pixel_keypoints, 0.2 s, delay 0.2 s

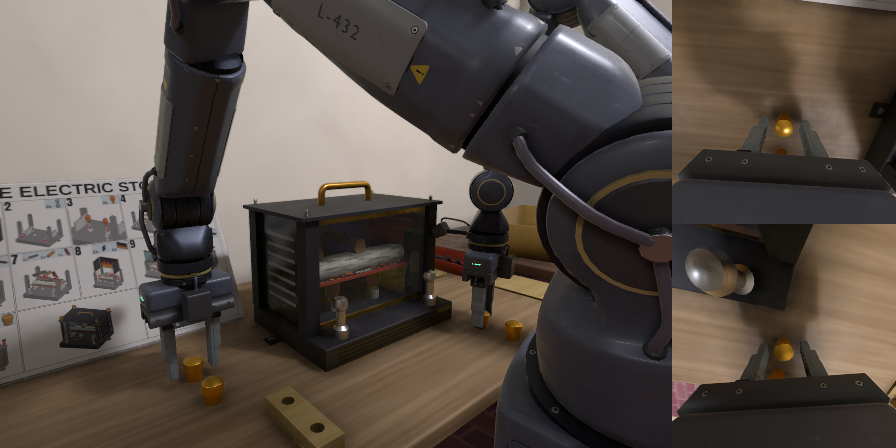R 262 162 704, 0 98 18, 57 -15 81, 45. L -199 192 546, 0 98 18, 78 -12 61, 45. Base. Camera 311, -1 -98 -18

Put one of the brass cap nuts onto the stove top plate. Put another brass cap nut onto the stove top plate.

R648536502642636525646630479 L351582500366701478348710522 B500500500
